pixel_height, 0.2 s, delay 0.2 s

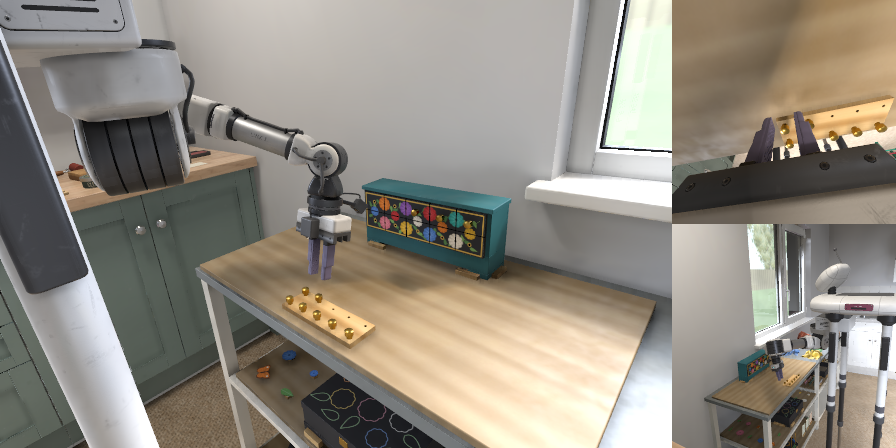R -63 363 678, -16 98 -15, 70 0 -72, 28. Base. Camera 427, -3 36 93, 100 8 0

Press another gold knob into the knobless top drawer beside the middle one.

R304275065490500510500 B500500500
